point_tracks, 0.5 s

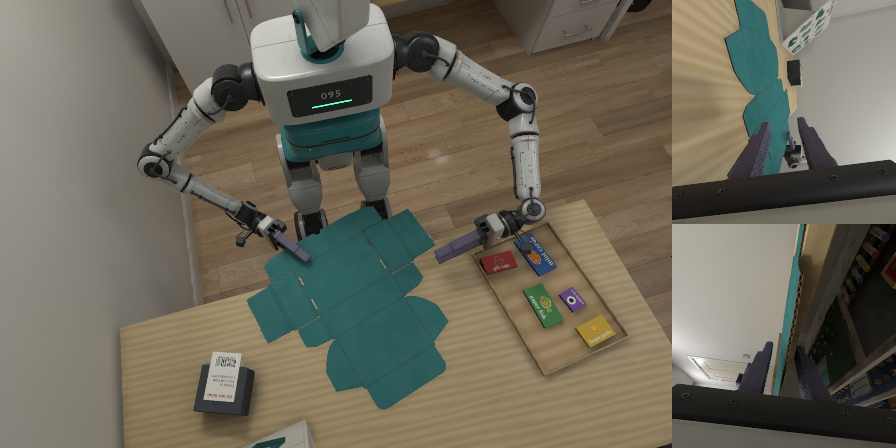R -86 107 1259, 77 55 -33, 8 43 90, 36. L 278 85 1135, -89 45 9, -25 -32 -91, 44. Base. Camera 1174, -7 -43 -90
0: (276.5, 236.5, 1.298)
1: (304.5, 255.9, 1.234)
2: (307.1, 262.6, 1.284)
10: (481.0, 234.6, 1.125)
11: (439.3, 251.8, 1.106)
12: (440.0, 257.8, 1.165)
base: (0.000, 0.000, 0.000)

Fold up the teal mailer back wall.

0: (312.0, 227.6, 1.302)
1: (339.5, 249.0, 1.235)
2: (340.7, 255.9, 1.285)
